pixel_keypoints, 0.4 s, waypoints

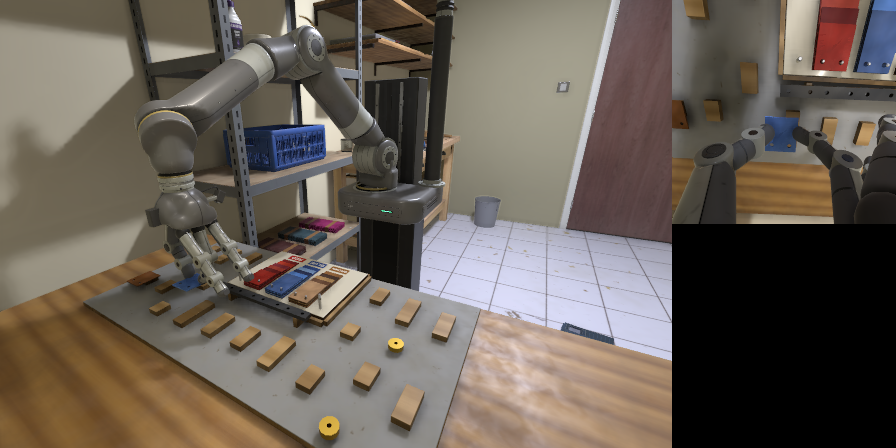R -290 97 657, 3 93 36, 85 17 -50, 23, tips 0 -25 176, 30 121 160, 0 22 178, -30 121 160. Base. Camera 408, -3 -94 -35

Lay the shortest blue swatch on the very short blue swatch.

R411480527414556527426562532t500501499i500500500m500498499r500500500 B500500500
